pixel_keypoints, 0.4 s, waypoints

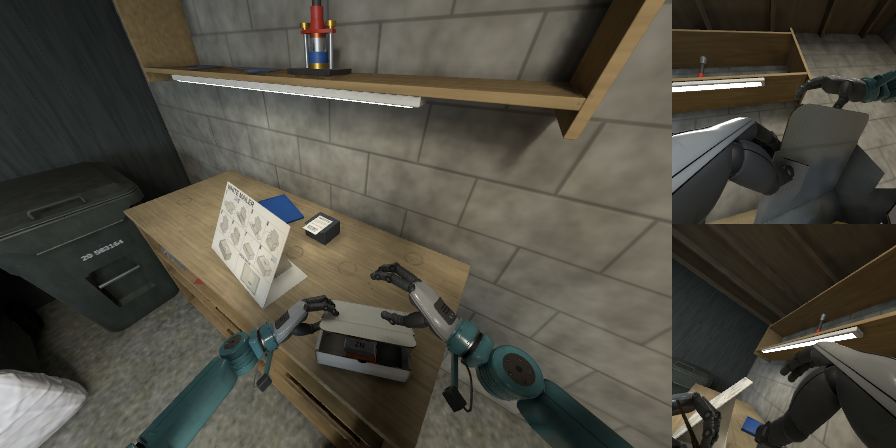R 96 148 465, -70 8 71, -21 -97 -10, 73, tips 14 3 124, 21 90 126, 4 90 125. L -11 238 560, 90 21 37, -26 96 8, 2, tips 15 -47 121, 21 -65 124, 4 -63 123. Base. Head 11 37. Camera 673, 0 -80 -61

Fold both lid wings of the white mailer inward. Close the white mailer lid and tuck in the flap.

R602620499548636499540573499t500500500i500500500 L448637499494644500495636501t501485493i499513496m500508498 B500501500 E500501
